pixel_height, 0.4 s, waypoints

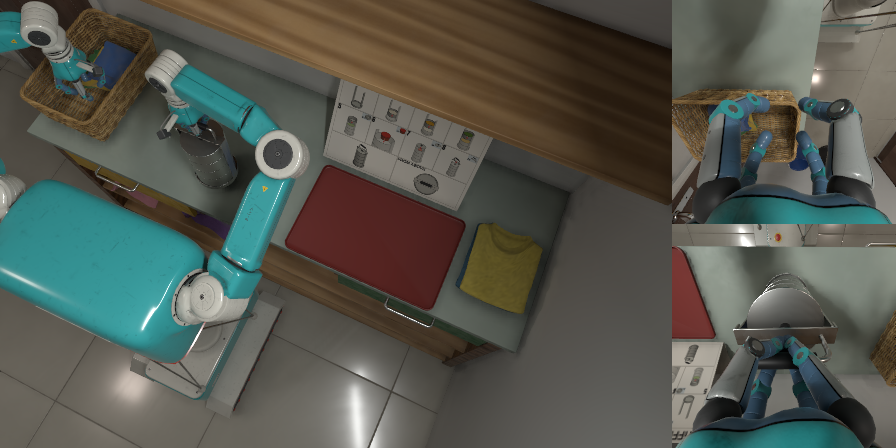R -340 1057 634, 0 100 1, -35 0 94, 0, tips 0 -5 123, 4 0 127, 0 5 127, -5 0 124. L -622 1049 745, -1 100 -1, 36 0 -93, 46, tips 0 30 123, 29 0 123, 0 -29 123, -30 0 123. Base. Camera 1330, 0 94 34, 100 0 0

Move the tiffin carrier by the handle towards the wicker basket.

R188125266501500500501t501528477i447500422m500448421r539502461 L085086282501501500501t500501500i500500500m500500500r500500500 B500500500
